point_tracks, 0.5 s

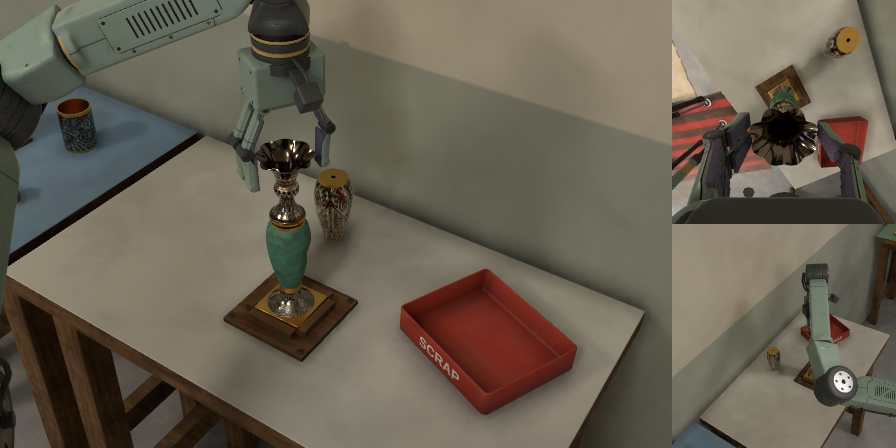R -60 -72 997, 0 79 62, 90 -27 34, 83. Base. Camera 1604, 0 -79 -62
0: (280.8, 72.2, 0.922)
1: (244.2, 173.1, 0.979)
2: (323.6, 152.4, 1.014)
base: (0.000, 0.000, 0.000)

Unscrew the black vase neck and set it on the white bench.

0: (280.9, 72.2, 0.922)
1: (265.7, 167.6, 0.988)
2: (303.3, 157.7, 1.005)
